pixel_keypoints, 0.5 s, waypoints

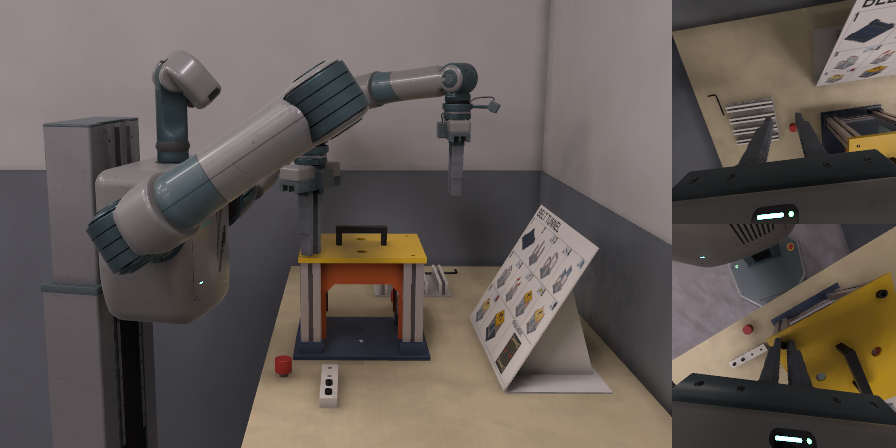R -49 47 1609, 0 98 20, 62 -15 77, 12. L 280 -81 1945, 0 98 20, -1 20 -98, 42. Base. Camera 580, 0 -98 -20

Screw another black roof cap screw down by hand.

R474444500470534510478534490 L619371500 B500500500
